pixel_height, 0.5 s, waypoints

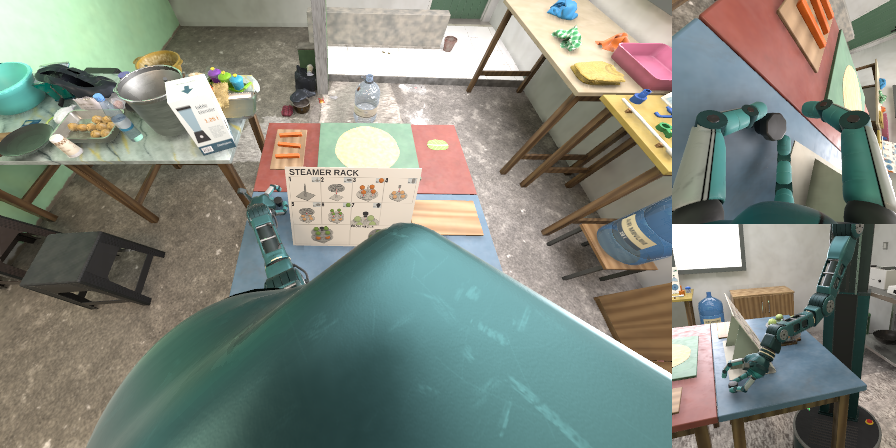R -233 758 522, 26 57 78, 91 -41 0, 48, tips 0 -32 153, 29 16 152, -28 16 152. Base. Head -52 62. Camera 800, 0 88 47, 100 0 0

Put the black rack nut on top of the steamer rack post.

R277197040500500500480t500510498i489494498m511494498 B500500500 E501500
